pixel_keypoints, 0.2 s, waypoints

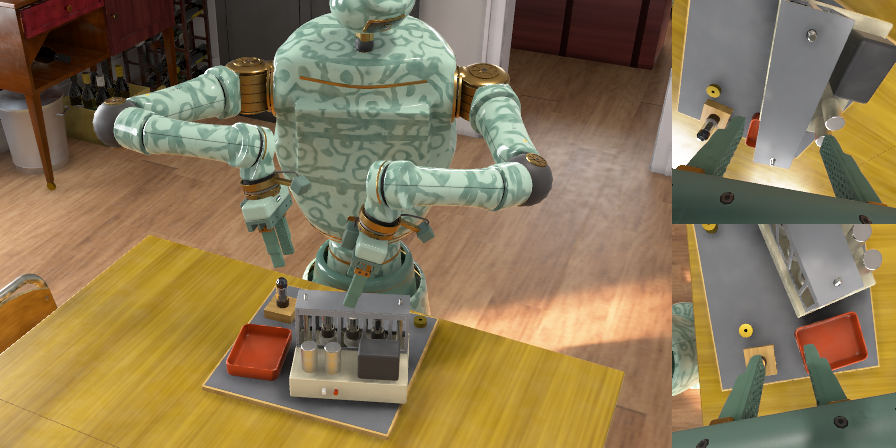R -96 54 1530, 25 90 35, -28 42 -86, 40. L 29 104 1444, -29 79 53, -9 53 -84, 76. Base. Camera 1042, 0 -85 -53

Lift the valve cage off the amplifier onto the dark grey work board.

R428453500 L539515504514622504519572504 B500500500
